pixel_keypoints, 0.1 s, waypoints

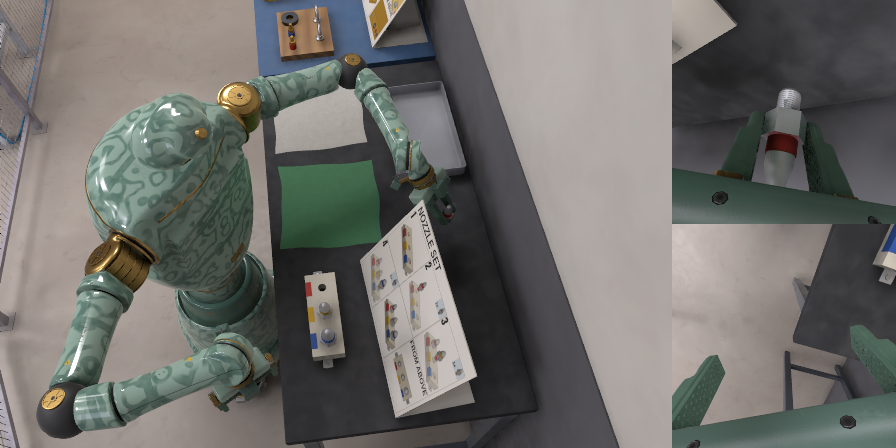R -180 339 1184, 4 49 87, 80 -54 27, 110. L 291 -25 1503, 55 68 49, 55 -73 40, 34. Base. Camera 1402, -4 -50 -87

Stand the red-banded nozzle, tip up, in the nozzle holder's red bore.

R402719501386772500438714501 L576429501602468500593486502 B500500500
